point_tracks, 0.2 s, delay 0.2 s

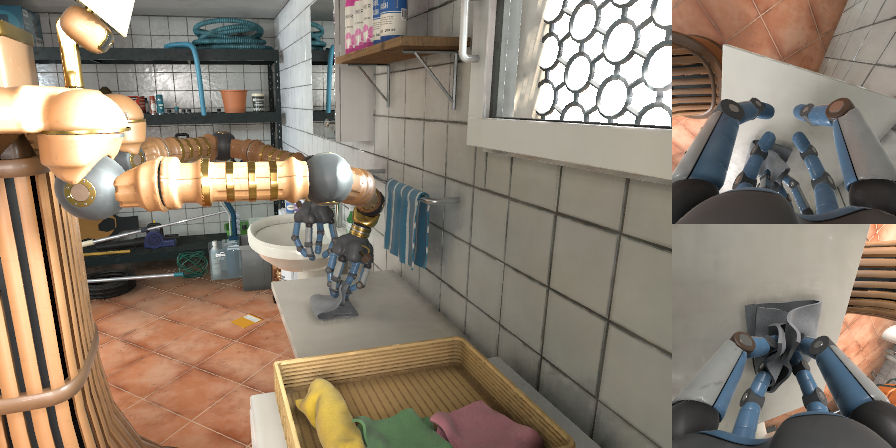R 9 200 1430, -32 93 15, -83 -36 43, 9, tips 0 -16 179, 14 2 180, 4 12 180, -11 -3 177. L -69 95 1608, 1 97 25, 25 -25 94, 45, tips 0 32 179, 33 0 179, 0 -33 179, -33 0 178. Base. Camera 611, -1 -97 -25
0: (351.2, 253.2, 1.411)
1: (341.9, 292.6, 1.424)
2: (334.0, 288.5, 1.436)
3: (0.000, -0.016, 0.179)
4: (0.014, 0.002, 0.180)
5: (0.004, 0.012, 0.180)
6: (-0.011, -0.003, 0.177)
10: (313.3, 216.4, 1.578)
11: (316.9, 248.5, 1.638)
12: (311.3, 254.3, 1.577)
13: (0.000, 0.032, 0.179)
14: (0.033, 0.000, 0.179)
15: (0.000, -0.033, 0.179)
16: (-0.033, 0.000, 0.178)
base: (0.000, 0.000, 0.000)

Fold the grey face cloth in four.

0: (355.8, 257.2, 1.419)
1: (343.8, 295.5, 1.431)
2: (338.2, 292.5, 1.439)
3: (0.000, -0.002, 0.171)
4: (-0.008, 0.000, 0.166)
5: (0.000, -0.011, 0.166)
6: (0.007, 0.000, 0.166)
10: (313.2, 216.4, 1.578)
11: (316.9, 248.5, 1.638)
12: (311.3, 254.3, 1.577)
13: (0.000, 0.033, 0.179)
14: (0.032, 0.000, 0.179)
16: (-0.033, 0.000, 0.179)
